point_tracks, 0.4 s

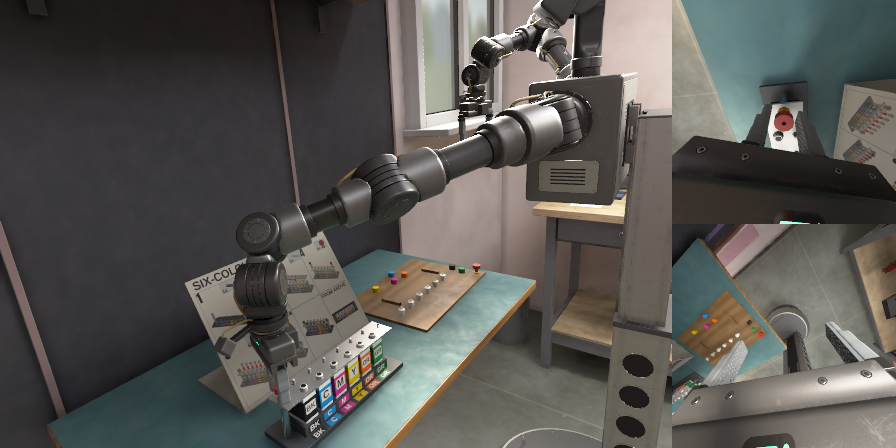R 496 -308 1487, 10 95 29, 89 -22 41, 110. L -101 298 752, 10 95 29, -48 -20 85, 34. Base. Camera 606, -10 -95 -28
0: (474.7, 100.9, 1.452)
1: (460.9, 138.5, 1.460)
2: (488.4, 133.6, 1.514)
10: (268.7, 330.0, 0.718)
11: (273.1, 381.0, 0.775)
12: (284.3, 397.3, 0.729)
base: (0.000, 0.000, 0.000)

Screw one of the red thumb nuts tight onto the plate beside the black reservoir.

0: (474.6, 100.9, 1.453)
1: (460.9, 138.5, 1.460)
2: (488.4, 133.6, 1.514)
10: (268.6, 330.1, 0.718)
11: (270.6, 386.2, 0.761)
12: (286.4, 391.7, 0.743)
